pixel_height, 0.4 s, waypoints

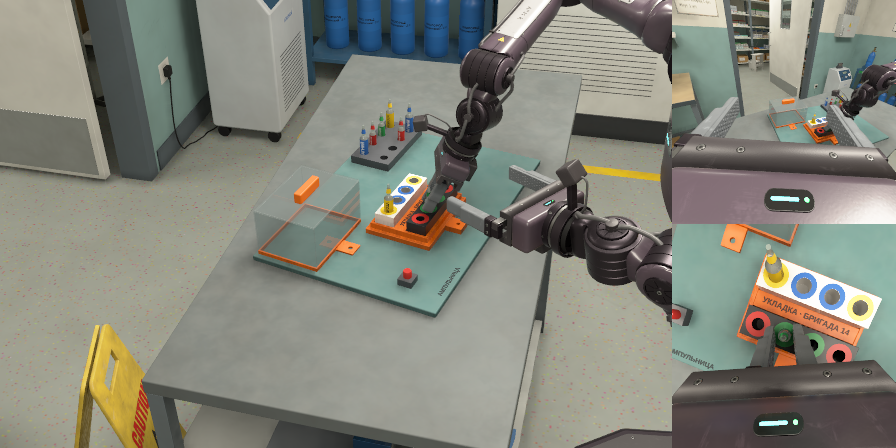R 130 1014 1459, -42 91 1, 5 1 100, 22. L 171 712 1045, -63 7 78, 78 3 63, 110. Base. Camera 1087, -3 59 81, 100 5 0

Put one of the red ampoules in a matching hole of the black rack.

R428175126500500500500 L486189375500500500500 B500500500
